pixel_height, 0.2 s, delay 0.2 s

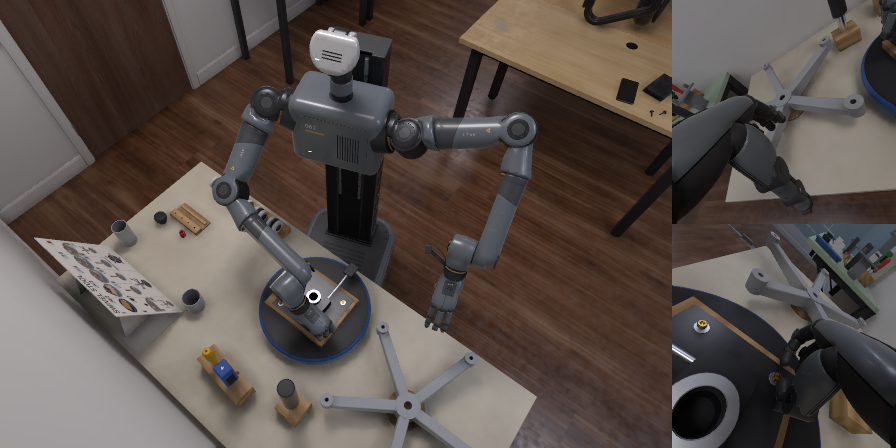R -62 1425 512, 0 100 0, 79 0 -61, 7, tips 18 30 108, 25 62 109, 6 44 74, -13 40 67. L 289 1314 536, 0 100 0, 33 -1 94, 96, tips 17 13 122, 29 -106 123, 6 -107 125, -18 -107 121. Base. Camera 1516, -1 84 54, 100 1 0

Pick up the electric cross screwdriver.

R319327099500500500500t500500500i500501501m500500501r500500500 L435307201
